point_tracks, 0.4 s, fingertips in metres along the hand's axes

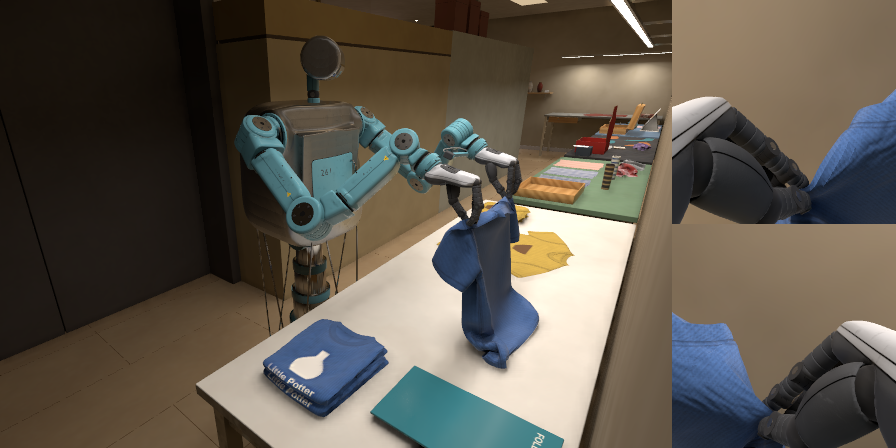R 299 -11 851, 28 95 11, 72 -14 -68, 0, tips 15 36 124, 22 49 125, 3 46 124. L 465 -81 1040, 28 96 10, -72 14 68, 0, tips 16 -37 125, 22 -50 125, 5 -45 125. Base. Camera 1413, -1 -94 -34
0: (457.2, 165.5, 0.838)
1: (466.4, 218.8, 0.858)
2: (475.1, 217.5, 0.844)
3 thumb: (0.015, 0.036, 0.124)
4 index: (0.022, 0.049, 0.125)
5 middle: (0.003, 0.046, 0.124)
10: (497.1, 149.3, 1.027)
11: (503.8, 193.5, 1.046)
12: (511.4, 192.0, 1.033)
13 thumb: (0.016, -0.037, 0.125)
14 index: (0.022, -0.050, 0.125)
15 middle: (0.005, -0.045, 0.125)
base: (0.000, 0.000, 0.000)

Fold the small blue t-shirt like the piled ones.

0: (438.8, 178.7, 0.874)
1: (447.8, 229.7, 0.894)
2: (455.9, 228.6, 0.881)
3 thumb: (0.019, 0.069, 0.109)
4 index: (0.018, 0.026, 0.113)
5 middle: (0.005, 0.037, 0.119)
10: (480.5, 160.9, 1.063)
11: (487.2, 203.4, 1.083)
12: (494.3, 202.2, 1.069)
13 thumb: (0.020, -0.071, 0.108)
14 index: (0.018, -0.026, 0.113)
15 middle: (0.005, -0.037, 0.119)
